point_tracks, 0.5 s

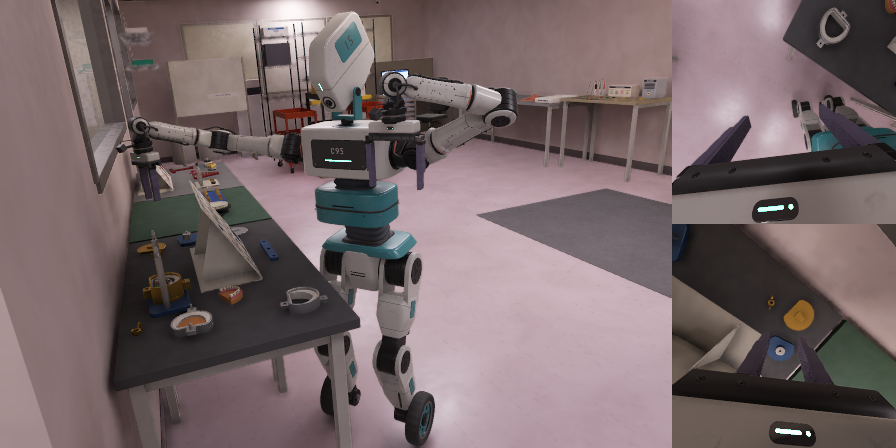R -674 -100 1784, 7 94 32, -75 -16 64, 50. L 163 -111 1316, 7 95 32, -86 -10 50, 128. Base. Camera 1498, -7 -95 -32
0: (145.4, 163.6, 1.746)
1: (156.7, 196.9, 1.762)
2: (147.0, 194.6, 1.807)
10: (393.4, 137.8, 1.278)
11: (370.5, 180.5, 1.353)
12: (420.8, 183.8, 1.279)
base: (0.000, 0.000, 0.000)

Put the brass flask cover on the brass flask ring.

0: (144.6, 173.5, 1.762)
1: (159.8, 204.9, 1.794)
2: (142.5, 205.3, 1.807)
10: (393.4, 137.8, 1.278)
11: (370.4, 180.5, 1.353)
12: (420.8, 183.8, 1.279)
